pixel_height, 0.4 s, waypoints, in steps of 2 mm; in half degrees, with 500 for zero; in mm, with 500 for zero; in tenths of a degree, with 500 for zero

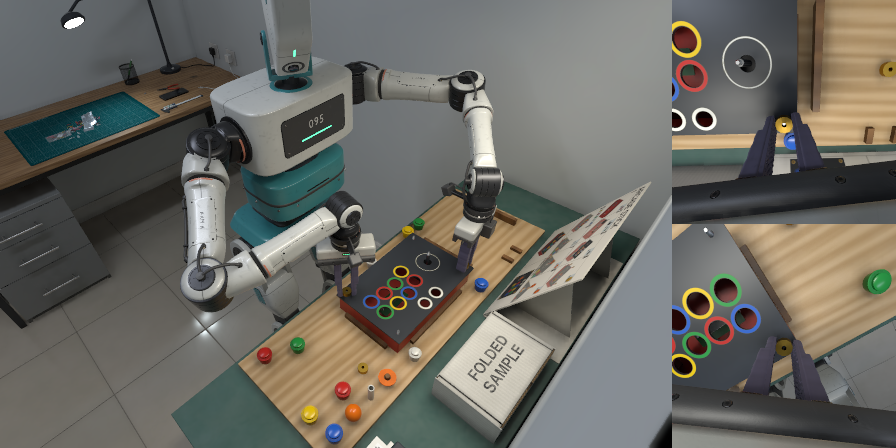R -5 793 638, 0 100 0, -100 0 -8, 22. L 301 793 716, 0 100 0, 62 0 79, 22. Base. Camera 1681, -3 67 74, 100 4 0

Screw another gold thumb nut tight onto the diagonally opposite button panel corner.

R346288444500576501515 L464262444499577499515 B500500500
